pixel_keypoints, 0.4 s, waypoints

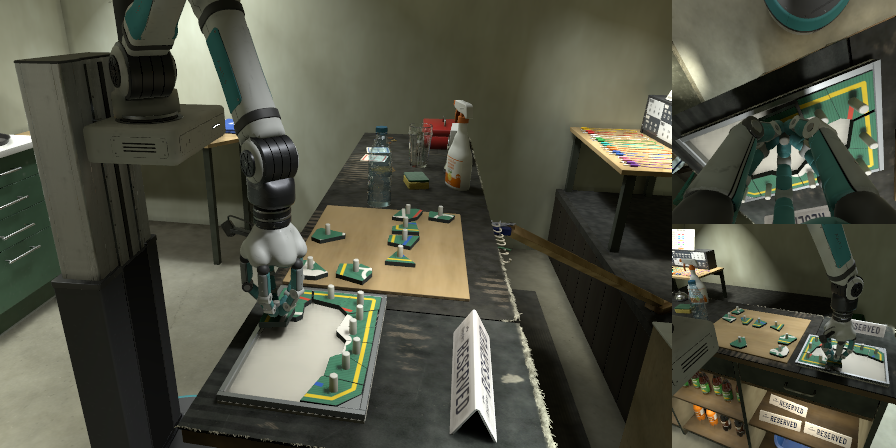R -101 136 854, -1 93 37, 100 -1 5, 7, tips 0 -11 146, 11 -4 146, 7 10 147, -7 10 146, -11 -4 146. Base. Camera 505, 0 -93 -38

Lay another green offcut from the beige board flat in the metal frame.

R438527503435623503446624502t500508496i488505492m492489493r506490493l512504493
